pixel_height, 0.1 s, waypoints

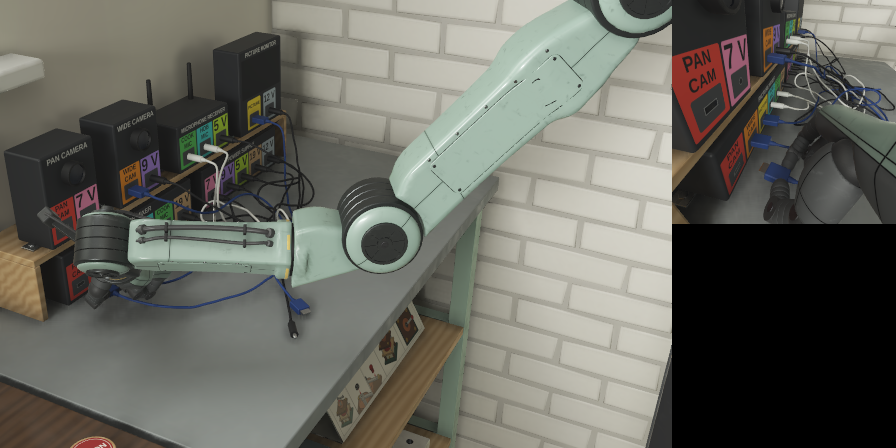R -325 685 1073, -44 86 27, 52 0 85, 6, tips 25 37 129, 24 71 131, 8 54 76, -14 52 67. Base. Camera 707, 1 46 89, 100 -2 0

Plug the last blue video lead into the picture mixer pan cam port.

R109295018500500500494t503528483i506473481m500500500r500501499 B500500500
